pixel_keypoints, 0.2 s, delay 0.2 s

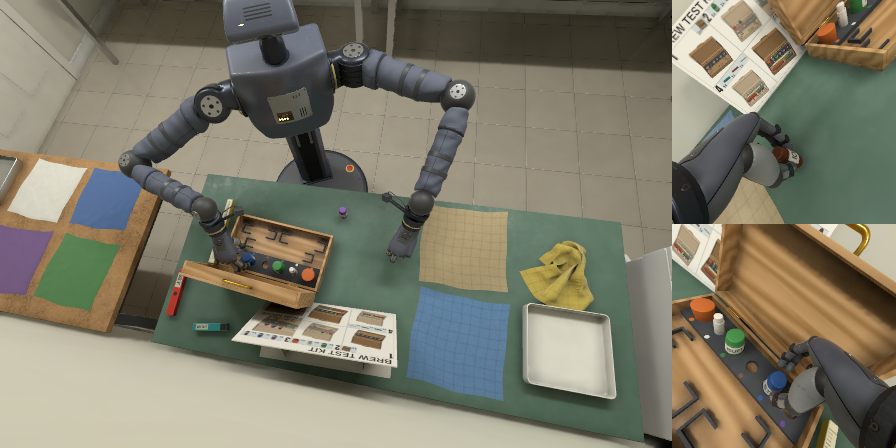R -307 111 1155, 31 31 90, 9 93 -36, 37, tips 15 21 125, 23 73 126, 7 73 125, -10 40 65, -21 39 59. L 199 88 1145, 10 35 93, 50 -83 26, 16, tips 15 -29 124, 23 -59 126, 6 -61 125, -10 -43 56, -22 -42 50. Base. Camera 1960, -10 -35 -93

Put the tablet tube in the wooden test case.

R395521458415526463415547465t500500500i500500500m500500500r500500500l501500500 L561521500560534498557541502t501486497i498509497m500505498r500500500l500500500 B500500500
